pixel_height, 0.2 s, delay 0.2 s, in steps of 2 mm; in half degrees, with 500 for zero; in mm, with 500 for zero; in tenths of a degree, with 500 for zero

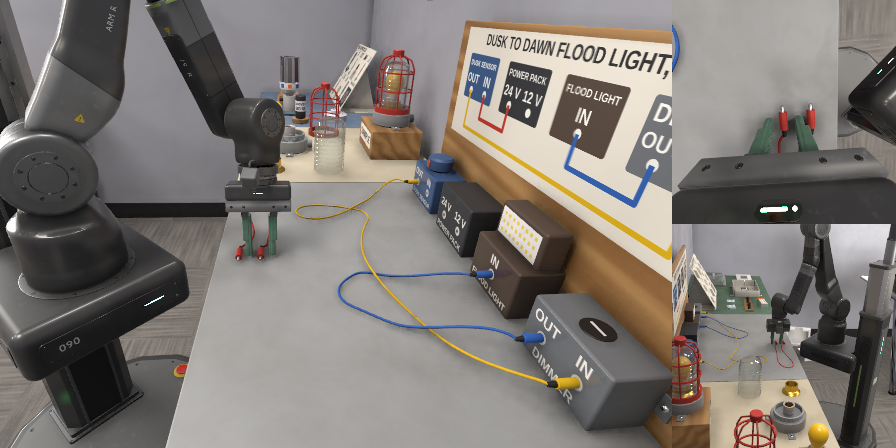R -118 383 600, 2 98 -21, -99 0 -13, 30. Base. Camera 1178, 2 48 88, 100 -5 0

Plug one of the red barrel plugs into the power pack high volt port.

R260247397500500500470 B500500500
